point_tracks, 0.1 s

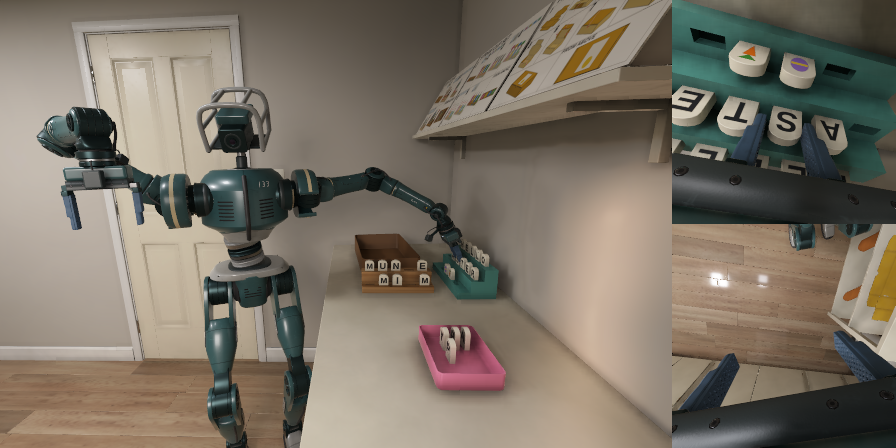R -506 -6 678, 3 98 22, 95 -9 30, 110. L 507 135 1262, 44 88 18, 3 -21 98, 41. Base. Camera 1315, -2 -98 -21
0: (97.7, 165.7, 0.652)
1: (72.8, 223.1, 0.658)
2: (141.4, 217.9, 0.698)
10: (446.2, 230.1, 1.241)
11: (454.6, 253.2, 1.291)
12: (459.9, 257.8, 1.232)
base: (0.000, 0.000, 0.000)

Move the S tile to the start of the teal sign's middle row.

0: (97.6, 165.7, 0.652)
1: (72.7, 223.2, 0.658)
2: (141.3, 218.0, 0.698)
10: (446.7, 231.2, 1.242)
11: (455.1, 254.1, 1.293)
12: (460.4, 258.8, 1.234)
